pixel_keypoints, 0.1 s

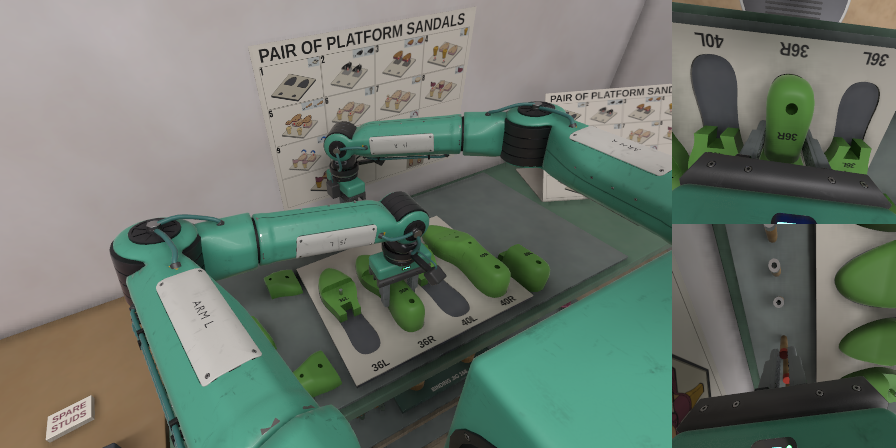R 31 -23 879, 8 78 62, 48 52 -71, 12. L 131 150 706, 8 78 62, -94 28 -22, 48. Base. Camera 614, -8 -78 -62

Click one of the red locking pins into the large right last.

R508421493509478489513484499 L563545502542616499578596504 B500500500
